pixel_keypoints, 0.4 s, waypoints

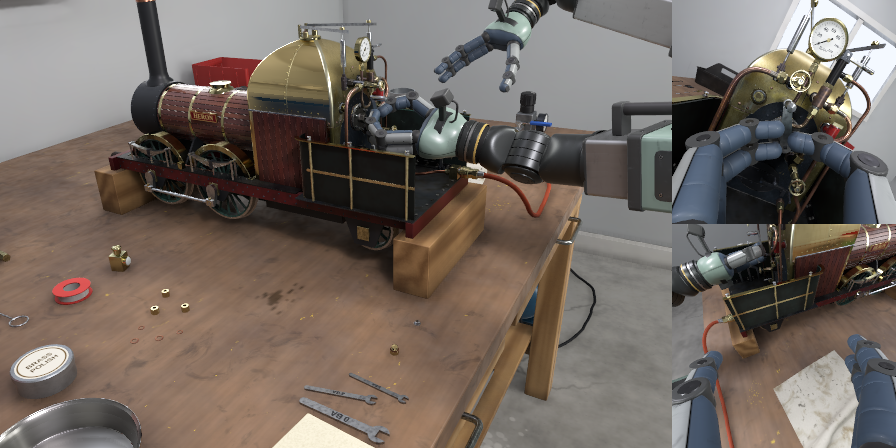R 253 -270 1062, -62 77 -16, -61 -34 71, 126, tips 0 -75 146, 12 74 147, -12 74 147. L 57 -168 889, -86 -31 40, 49 -73 48, 3, tips 0 12 129, 12 -8 130, -12 -9 131. Camera 463, -4 -90 -44

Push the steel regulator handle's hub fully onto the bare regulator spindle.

R672212500 L607357502536329501530341504t500489493i500505498m500511493
